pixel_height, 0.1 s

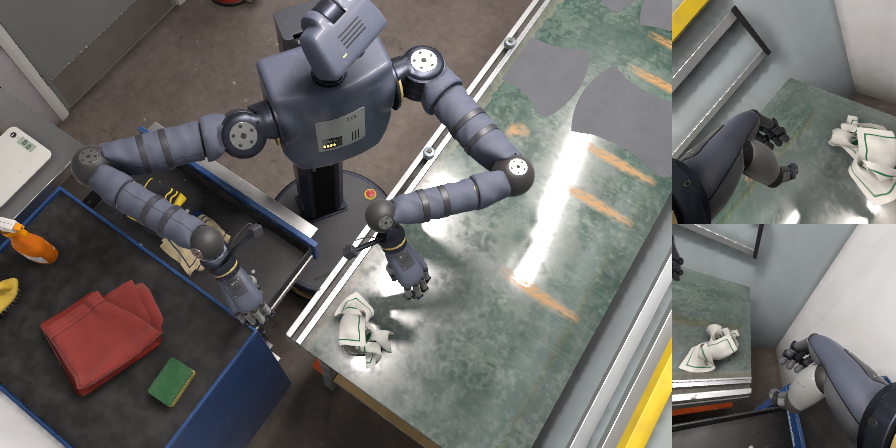R -188 1338 355, 22 97 1, 44 -9 -90, 41, tips 15 19 124, 21 75 126, 4 75 125, -13 75 122, -28 77 110. L 135 1368 404, 3 100 -5, -59 5 81, 36, tips 15 -21 125, 21 -72 126, 4 -73 126, -13 -73 122, -27 -74 109. Base. Camera 1581, -1 92 38, 100 2 0

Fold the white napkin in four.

R263302243500500500501t500500500i500499500m500500500r500500500l500499500 L400285211500500500501t500500500i500500500m500500500r500500500l500500500
